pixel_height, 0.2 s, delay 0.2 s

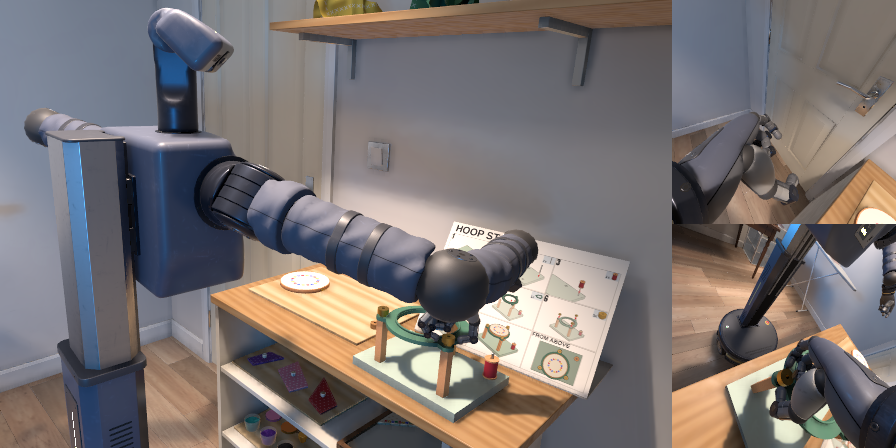R 233 469 878, 0 100 0, -98 0 19, 19, tips 17 23 107, 17 71 108, 7 43 74, -10 41 66, -21 39 59. L -357 388 1522, 64 71 31, 44 0 -90, 39, tips 15 -10 115, 15 -84 116, 6 -43 74, -10 -40 66, -21 -39 60. Base. Camera 600, 1 26 96, 100 -4 0

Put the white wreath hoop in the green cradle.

R447342132499498501491t501505500i501491500m500500499r500500499l500500500 L215210212t500500500i500500500m500500500r500499499l500500500
